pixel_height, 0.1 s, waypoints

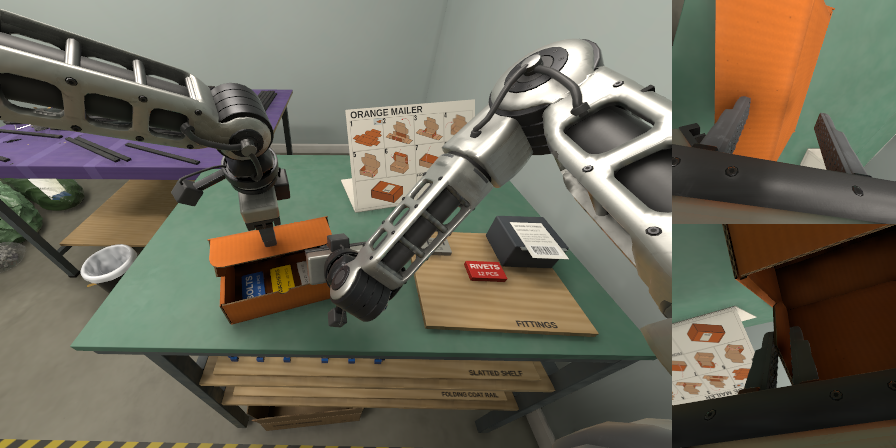R -14 394 360, -21 51 83, -97 -4 -22, 14. L -123 306 340, -9 95 30, -27 -31 91, 68. Base. Head -15 43. Camera 524, 0 68 74, 100 0 0

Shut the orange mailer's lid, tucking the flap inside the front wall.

R331248147499500501499 L265223212501500500501 B500500500 E501499
